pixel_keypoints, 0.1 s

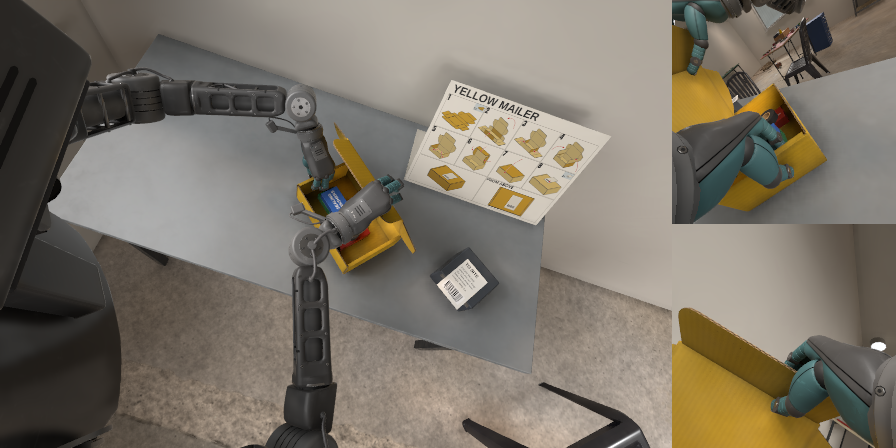R 111 -71 759, 56 -24 80, 60 -55 -58, 23, tips 14 25 126, 23 63 125, 6 63 126, -10 42 66. L -57 -113 961, -9 39 91, -51 -81 30, 3, tips 15 -37 124, 24 -55 126, 7 -55 125, -10 -44 59. Base. Camera 913, 14 -34 -93

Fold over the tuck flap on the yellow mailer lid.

R512480541546458510554445508t501508499i500500500m501500500r500497502 L479401510475434507478441510t506461477i495523489m498518488r500500499 B500500500
